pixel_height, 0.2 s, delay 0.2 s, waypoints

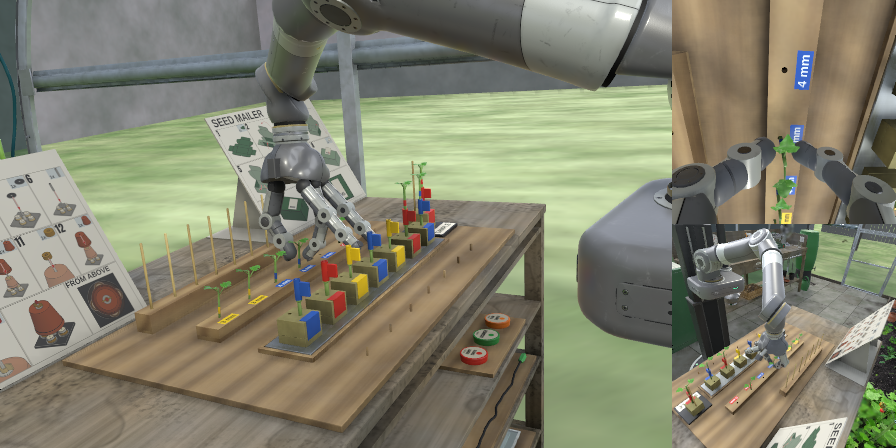R -89 316 1033, -1 99 -16, 88 -6 -47, 14, tips 0 -20 176, 30 124 157, 0 17 178, -30 122 159. Camera 381, -2 26 96, 100 8 0

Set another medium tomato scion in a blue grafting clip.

R298246064500500500490t500505500i500500500m500495500r500502498
